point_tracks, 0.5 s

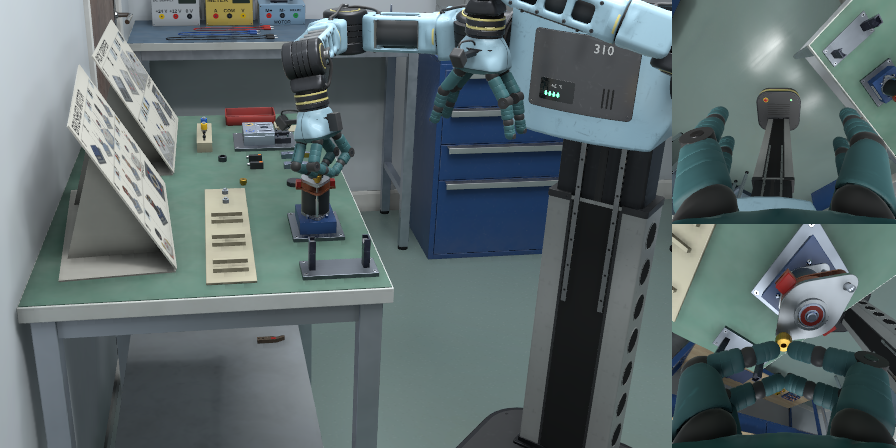R -16 -77 1551, 18 95 25, 60 -30 74, 5, tips 19 -11 108, 19 11 108, -19 7 108, -19 -6 108. L 223 -163 1356, -1 92 40, -80 -25 55, 112, tips 19 66 131, 19 -66 131, -19 -66 131, -19 66 131. Base. Camera 657, 2 -92 -40
0: (313.9, 114.9, 1.521)
1: (321.7, 182.3, 1.541)
2: (330.3, 178.6, 1.560)
3: (0.019, -0.011, 0.108)
4: (0.019, 0.011, 0.108)
5: (-0.019, 0.007, 0.108)
6: (-0.019, -0.006, 0.108)
10: (482.9, 43.1, 1.309)
11: (440.4, 111.8, 1.392)
12: (514.7, 127.3, 1.320)
13: (0.019, 0.066, 0.131)
14: (0.019, -0.066, 0.131)
15: (-0.019, -0.066, 0.131)
16: (-0.019, 0.066, 0.131)
base: (0.000, 0.000, 0.000)

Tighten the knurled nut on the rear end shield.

0: (317.7, 117.2, 1.527)
1: (307.0, 183.8, 1.547)
2: (317.8, 184.9, 1.542)
3: (0.019, -0.010, 0.107)
4: (0.019, 0.006, 0.107)
5: (-0.019, 0.004, 0.106)
6: (-0.019, -0.004, 0.107)
10: (482.2, 43.2, 1.308)
11: (439.8, 112.0, 1.392)
12: (514.1, 127.3, 1.320)
